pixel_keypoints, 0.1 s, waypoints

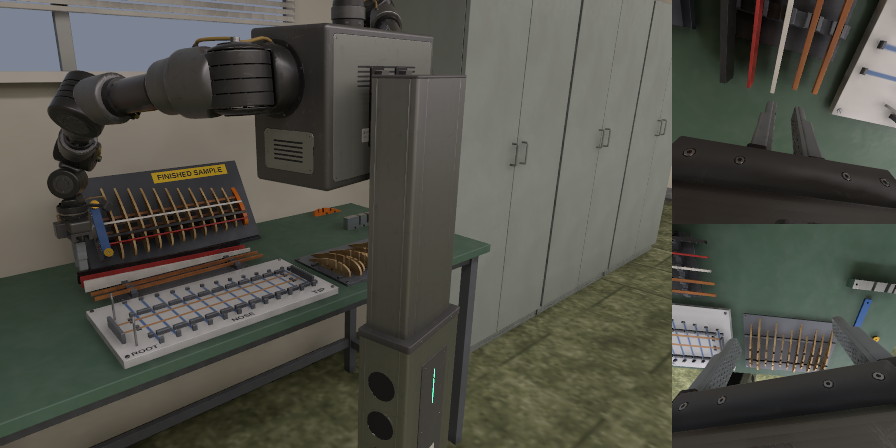R -86 -236 1594, -1 96 30, 51 -25 82, 110. L -634 99 1237, 0 96 28, 65 22 -73, 20. Base. Camera 1383, 0 -96 -29

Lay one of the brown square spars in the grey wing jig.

R472332500 L250488510
